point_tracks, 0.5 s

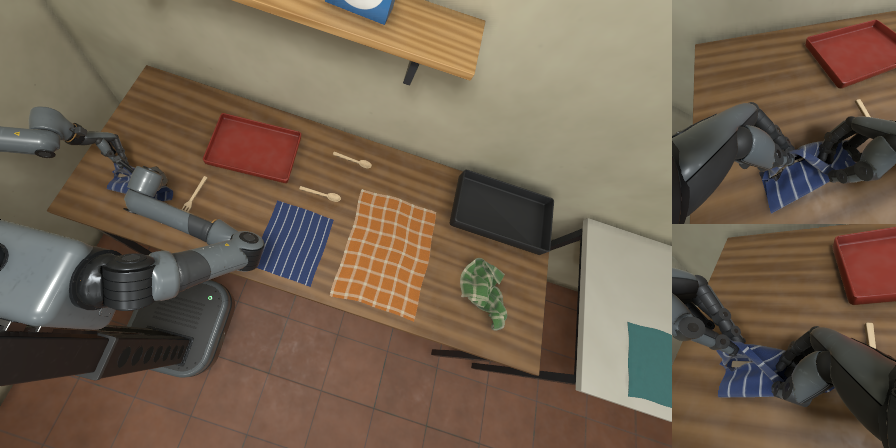R -660 -135 1135, -77 30 57, 36 -54 76, 16, tips 17 30 124, 25 63 125, 6 63 125, -13 40 67. L -714 -207 1114, 26 74 62, -20 67 -72, 0, tips 16 -38 125, 24 -51 125, 6 -48 125, -14 -43 56. Base. Camera 1146, 11 -33 -94
0: (157.2, 169.4, 1.066)
1: (136.5, 185.5, 1.121)
2: (145.1, 180.8, 1.148)
3: (0.017, 0.030, 0.124)
4: (0.025, 0.063, 0.125)
5: (0.006, 0.063, 0.125)
6: (-0.013, 0.040, 0.067)
10: (95.7, 127.9, 1.040)
11: (118.9, 162.5, 1.107)
12: (122.9, 159.3, 1.122)
13: (0.016, -0.038, 0.125)
14: (0.024, -0.051, 0.125)
15: (0.006, -0.048, 0.125)
16: (-0.014, -0.043, 0.056)
base: (0.000, 0.000, 0.000)

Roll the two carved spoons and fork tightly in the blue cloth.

0: (157.2, 169.4, 1.066)
1: (138.5, 184.4, 1.127)
2: (143.2, 181.8, 1.142)
3: (0.017, 0.038, 0.124)
4: (0.025, 0.054, 0.125)
5: (0.006, 0.051, 0.125)
6: (-0.013, 0.041, 0.067)
10: (95.7, 127.8, 1.040)
11: (118.9, 162.5, 1.107)
12: (122.9, 159.2, 1.122)
13: (0.019, -0.061, 0.117)
14: (0.023, -0.040, 0.121)
15: (0.006, -0.040, 0.120)
16: (-0.013, -0.043, 0.056)
